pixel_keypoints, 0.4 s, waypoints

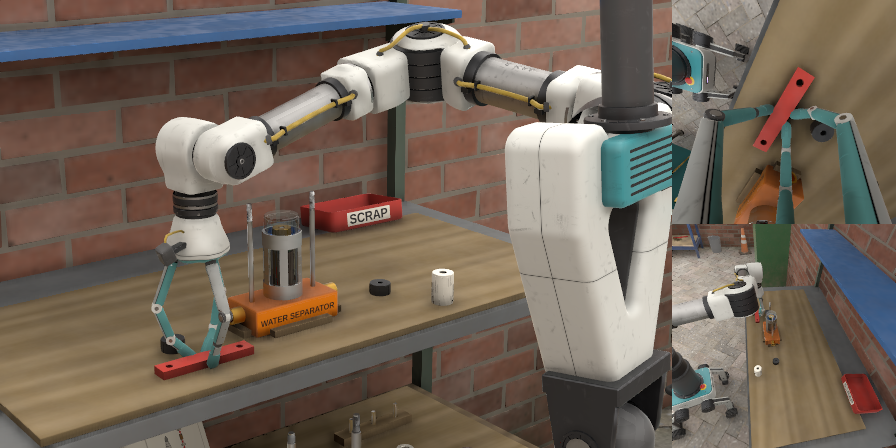R -184 180 1547, 1 96 28, -61 -22 77, 23, tips 0 -24 199, 11 10 197, -10 10 197. Base. Camera 637, -1 -96 -29

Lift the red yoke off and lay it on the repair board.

R363570500376701499358685502t500497500i503502500m497502500 B500500500
